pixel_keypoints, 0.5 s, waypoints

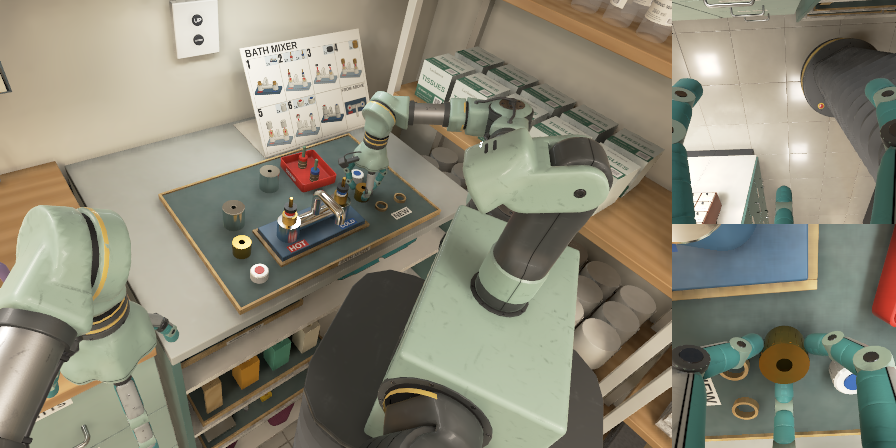R 74 -94 1228, -14 71 69, -6 -71 71, 42, tips 0 -29 146, 25 14 147, -25 15 146. L -250 193 542, -14 71 69, 42 -59 69, 142, tips 0 82 147, 71 -41 147, -71 -41 147. Base. Camera 818, 14 -71 -69

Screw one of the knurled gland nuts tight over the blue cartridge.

R536382486529446492526431481t500517493i478487489m522487490 L268659500335663500234835500 B500500500
